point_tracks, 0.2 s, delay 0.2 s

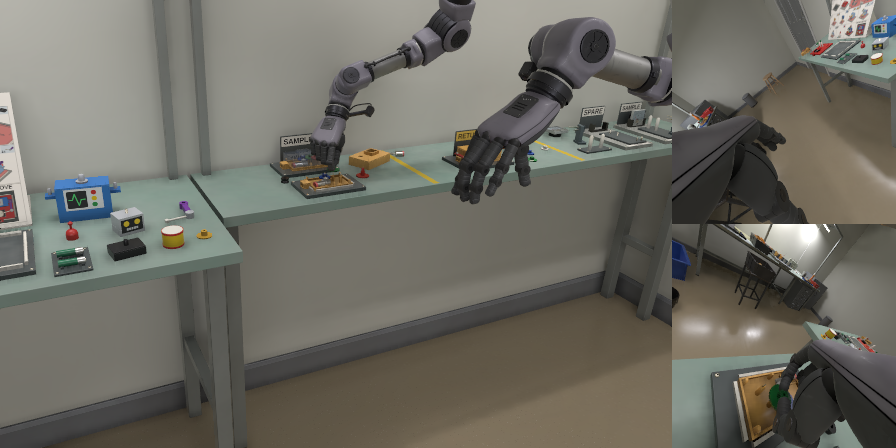R -11 -142 1621, -4 93 37, -37 33 -87, 0, tips 15 35 108, 22 55 109, 5 45 65, -12 41 57, -27 39 52. L 233 -58 902, -3 91 41, 90 -16 41, 96, tips 15 12 123, 26 -105 124, 5 -106 125, -16 -106 122, -40 -102 103. Base. Camera 587, 3 -91 -41
0: (332.4, 124.3, 1.576)
1: (332.2, 168.2, 1.630)
2: (329.3, 170.1, 1.612)
3: (0.015, 0.035, 0.108)
4: (0.022, 0.055, 0.109)
5: (0.005, 0.045, 0.065)
6: (-0.012, 0.041, 0.057)
7: (-0.027, 0.039, 0.052)
10: (504.8, 102.3, 0.852)
11: (523.5, 178.0, 0.926)
12: (461.2, 188.7, 0.878)
13: (0.015, 0.012, 0.123)
14: (0.026, -0.105, 0.124)
15: (0.005, -0.106, 0.125)
16: (-0.016, -0.106, 0.122)
17: (-0.040, -0.102, 0.103)
base: (0.000, 0.000, 0.000)

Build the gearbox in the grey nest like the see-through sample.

0: (332.4, 125.8, 1.578)
1: (332.2, 169.6, 1.631)
2: (329.3, 171.6, 1.614)
3: (0.016, 0.038, 0.106)
4: (0.022, 0.052, 0.108)
6: (-0.011, 0.041, 0.058)
7: (-0.027, 0.039, 0.053)
